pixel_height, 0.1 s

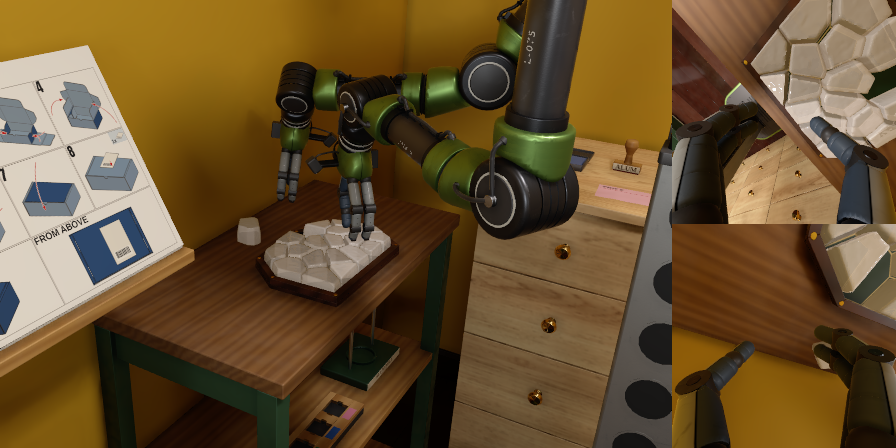R -75 559 1397, -9 100 0, -3 0 -100, 66, tips 0 -42 145, 12 41 147, -12 41 147. L 51 533 1161, 4 99 -15, -27 15 95, 58, tips 0 38 145, 12 -37 146, -12 -37 147. Base. Camera 641, 2 42 91, 100 -4 0

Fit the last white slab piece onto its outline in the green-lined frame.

R261197078499471510501t500500500i500500500m500500500 L379231120514500503499i500500500m500500500 B500500500
